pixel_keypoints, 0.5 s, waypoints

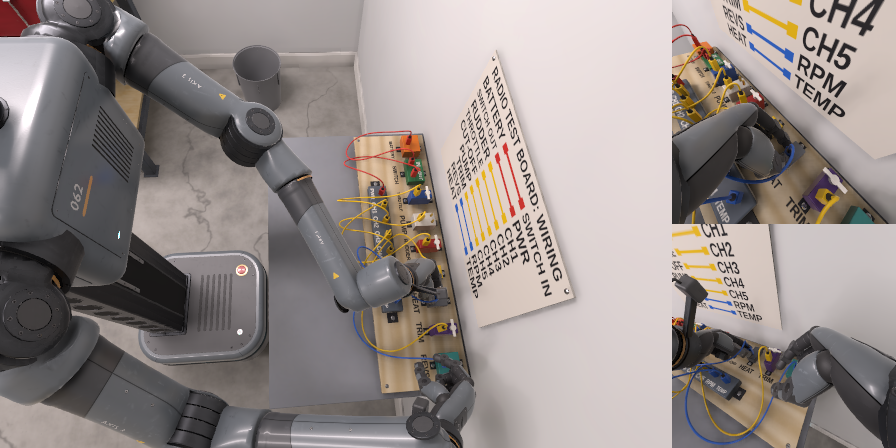R 175 264 692, -27 -25 93, 96 -15 24, 10, tips 17 28 124, 25 65 125, 6 44 75, -13 40 67. L 214 156 815, 43 69 58, -31 72 -63, 0, tips 11 -38 123, 24 -56 124, 6 -45 63, -14 -43 56. Base. Camera 850, 5 -38 -92

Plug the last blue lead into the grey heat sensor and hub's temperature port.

R633780502588712502599709500t500500500i500500500m500500499r500500499 L580553512596610512597598512t508476490i498521489m500500500r500500500 B500500501
